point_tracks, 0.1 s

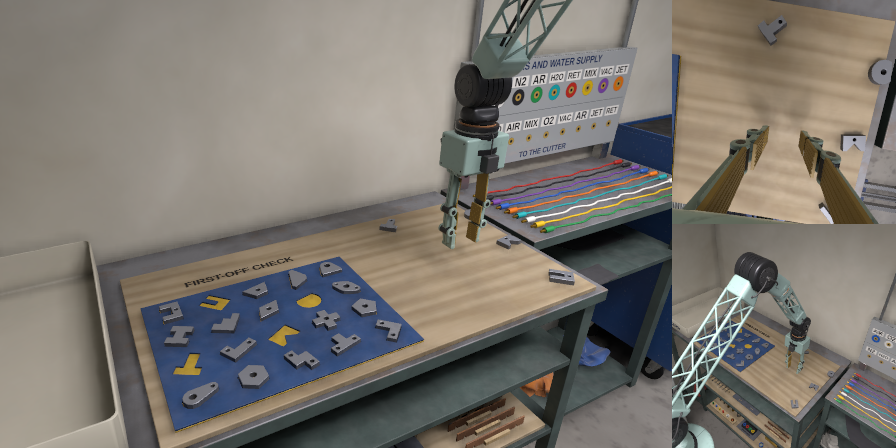R 291 22 1168, -2 90 44, 88 -20 44, 60. Base. Camera 1485, 0 -89 -45
0: (467.5, 184.5, 1.115)
1: (447.2, 236.3, 1.150)
2: (473.8, 229.1, 1.185)
base: (0.000, 0.000, 0.000)

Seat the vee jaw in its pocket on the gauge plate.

0: (489.8, 179.6, 1.141)
1: (470.8, 231.0, 1.175)
2: (494.8, 222.8, 1.213)
